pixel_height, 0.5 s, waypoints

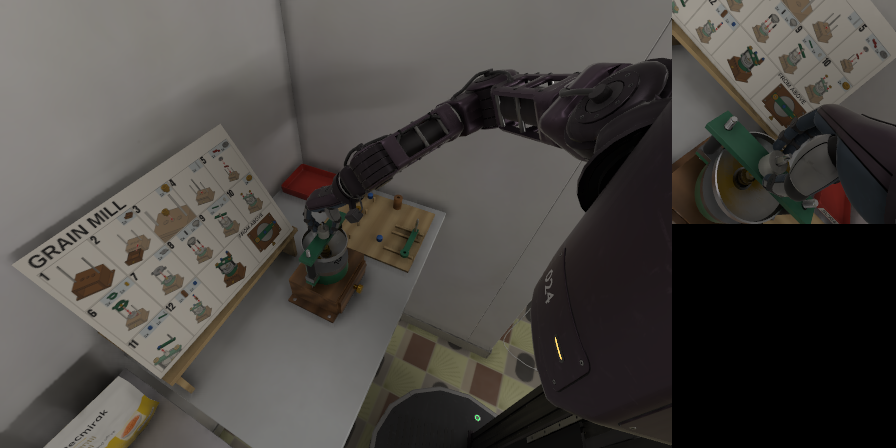R -49 523 462, -1 100 0, -94 -1 35, 26, tips 12 19 104, 20 57 105, 5 58 105, -9 36 47, -18 35 43. Base. Camera 742, -3 74 67, 100 4 0

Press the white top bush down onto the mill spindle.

R321221235494500483502t500499500i500502500m500501500r500499507l500499504 B499500500
